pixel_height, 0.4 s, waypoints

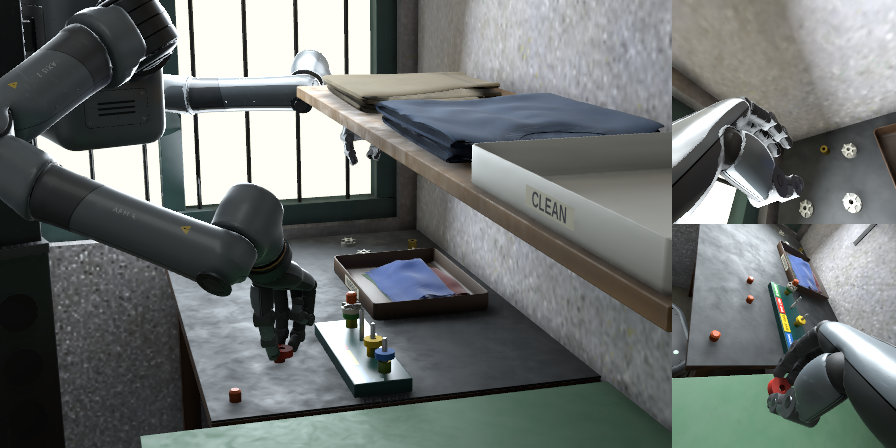R -80 498 1269, 1 100 -2, 40 1 92, 19, tips 17 28 123, 25 62 124, 6 64 124, -14 43 56. L 53 411 2120, 8 99 7, -80 10 -59, 35, tips 17 -21 124, 26 -73 125, 6 -72 125, -13 -40 67. Base. Camera 633, 0 26 97, 100 1 0

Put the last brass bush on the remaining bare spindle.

R279342136500500500485t501519494i499491497m500490496r500500500 L384146234501494497501t500500500i500500500m500500500r500500499 B500500500
